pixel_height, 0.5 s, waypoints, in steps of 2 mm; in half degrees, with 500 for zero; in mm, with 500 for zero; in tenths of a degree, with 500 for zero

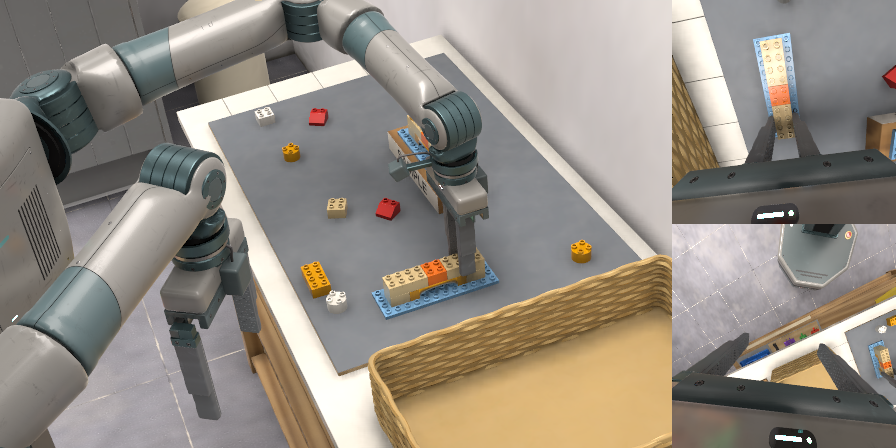R -235 892 914, 0 100 0, 27 0 96, 128. L 55 1138 1351, 0 100 0, -32 0 95, 30. Base. Camera 1931, -8 61 79, 99 13 0

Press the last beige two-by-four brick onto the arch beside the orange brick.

R230363519 L461257398500500501470 B500501499
